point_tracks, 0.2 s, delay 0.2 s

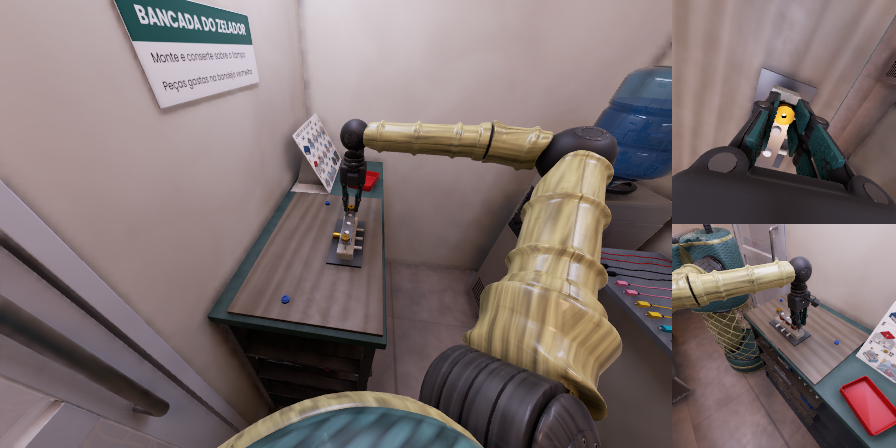R 54 -71 781, -1 79 61, 99 7 -8, 22. Head -34 38. Camera 544, 0 -79 -62
0: (352.3, 170.6, 0.708)
1: (344.5, 202.4, 0.783)
2: (356.4, 203.1, 0.780)
head: (-0.595, 0.662)

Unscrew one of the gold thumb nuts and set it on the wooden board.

0: (352.4, 170.8, 0.708)
1: (347.3, 204.5, 0.773)
2: (353.7, 201.1, 0.790)
head: (-0.594, 0.662)
